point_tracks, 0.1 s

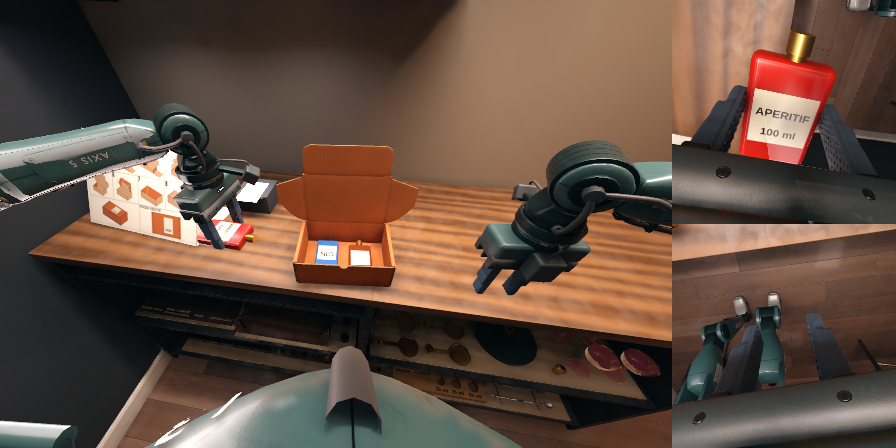R 267 103 387, 0 74 68, 100 3 -4, 40. L -226 14 483, 1 74 67, -22 66 -72, 64. Base. Head 3 42. Camera 1422, 0 -74 -67
0: (536.8, 234.2, 0.306)
1: (476.3, 284.0, 0.388)
2: (512.8, 285.5, 0.386)
10: (204.5, 180.1, 0.402)
11: (215.2, 244.3, 0.453)
12: (237.6, 217.1, 0.513)
base: (0.000, 0.000, 0.000)
head: (0.051, 0.733)

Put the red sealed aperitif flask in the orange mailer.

0: (536.7, 234.3, 0.306)
1: (476.3, 284.0, 0.388)
2: (512.7, 285.5, 0.386)
10: (211.6, 180.3, 0.406)
11: (220.8, 243.0, 0.458)
12: (243.4, 217.7, 0.515)
head: (0.051, 0.730)
